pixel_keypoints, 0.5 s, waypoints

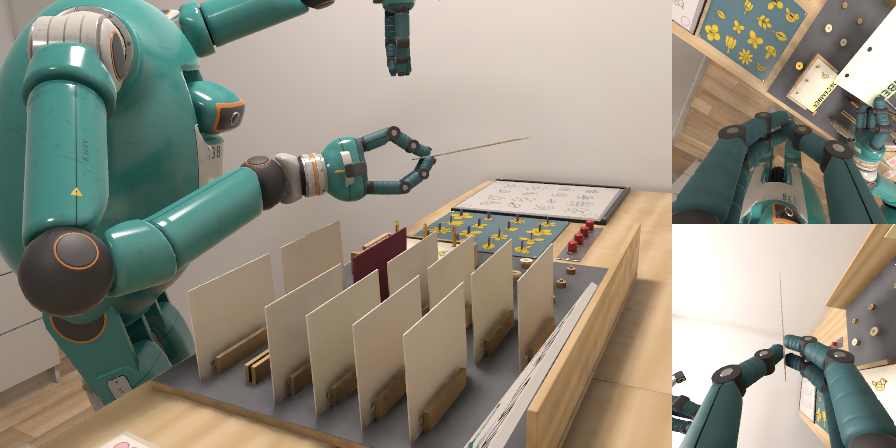R 123 -96 950, 97 -17 19, 16 99 5, 0, tips 0 -7 145, 12 7 146, -12 7 146. L 108 -265 1105, 5 96 27, 3 26 -96, 0, tips 0 5 145, 12 -3 146, -12 -3 146. Base. Camera 375, -5 -96 -26

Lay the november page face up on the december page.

R473464612549459598548477599t500512495i500492497m500492496 L561152500564263500562263500t500499499i500501500m500501500 B500500500
